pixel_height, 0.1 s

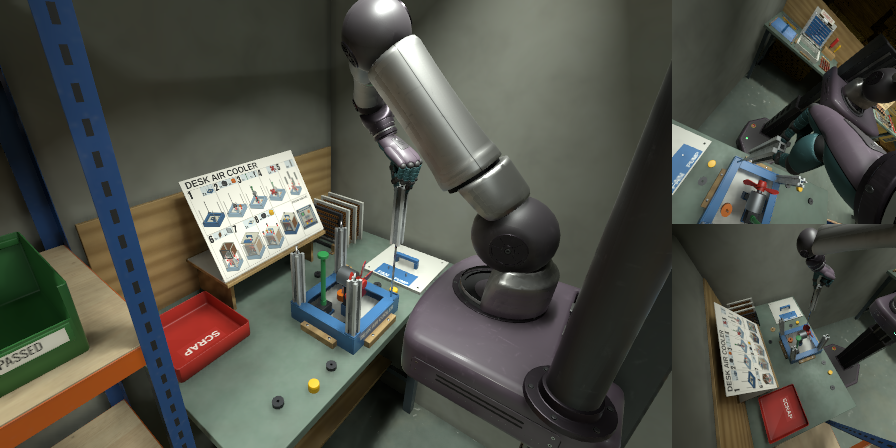R 174 332 851, 0 100 6, 75 4 -66, 5, tips 15 30 124, 16 55 126, 7 45 63, -10 43 56, -22 42 51. Base. Camera 735, 0 46 89, 100 -1 0

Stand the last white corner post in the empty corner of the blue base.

R406189400500500500495t502514496i503486495m500500500r500500500l500500500
